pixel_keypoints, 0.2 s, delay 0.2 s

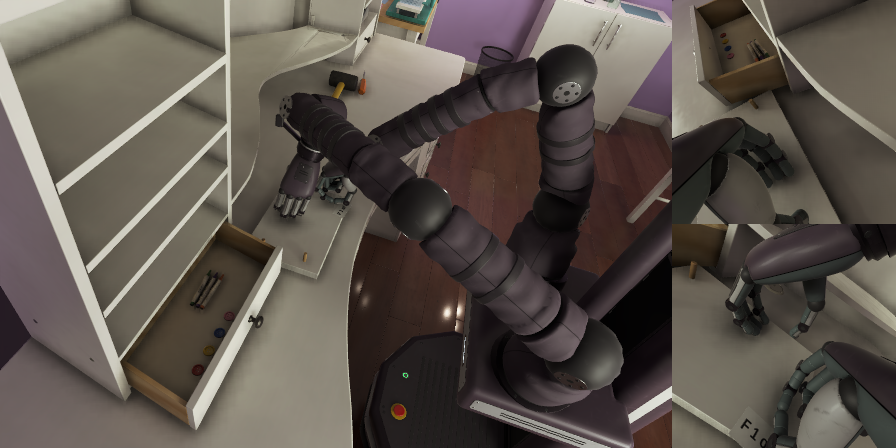R -8 -54 1137, -15 71 69, -95 -30 10, 0, tips 17 34 120, 19 48 121, 7 35 67, -9 35 59, -22 34 53. L -123 -67 1086, -24 36 90, 31 -85 42, 41, tips 15 -15 139, 21 -68 141, 4 -74 142, -13 -70 136, -27 -72 121. Camera 765, 16 -71 -69

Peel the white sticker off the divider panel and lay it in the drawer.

R510413490510473490493463493t498478501i497524502m499500512r500497511l500498510 L457427503454444504445478502t500500500i500500500m500497501r500499500l500500500
